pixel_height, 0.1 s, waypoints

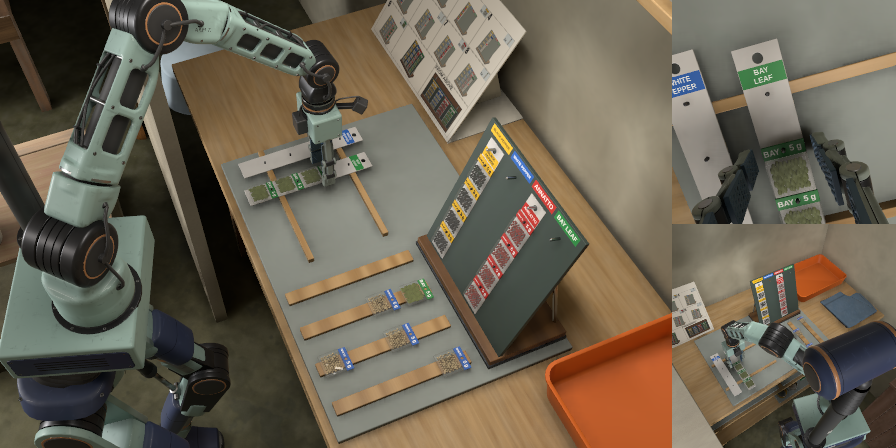R -66 1251 1084, 0 100 0, 38 0 -93, 57. Base. Camera 1303, -2 80 60, 100 3 0

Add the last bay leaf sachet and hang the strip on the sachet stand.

R334167089501501499500 B500500500
